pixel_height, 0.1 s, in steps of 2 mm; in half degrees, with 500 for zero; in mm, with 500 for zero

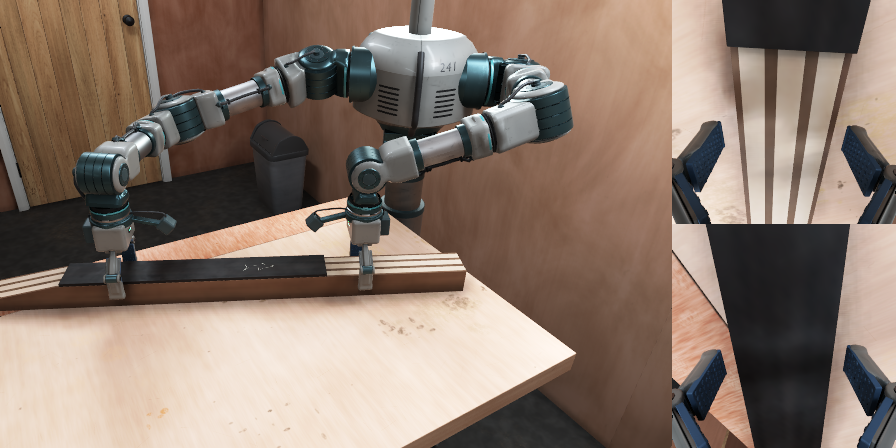R -371 606 798, -1 100 2, 12 2 -99, 96. L 68 609 847, 0 100 1, -13 0 99, 96. Camera 1601, 2 51 86, 100 -3 0

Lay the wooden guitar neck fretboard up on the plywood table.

R120262517 L361255516
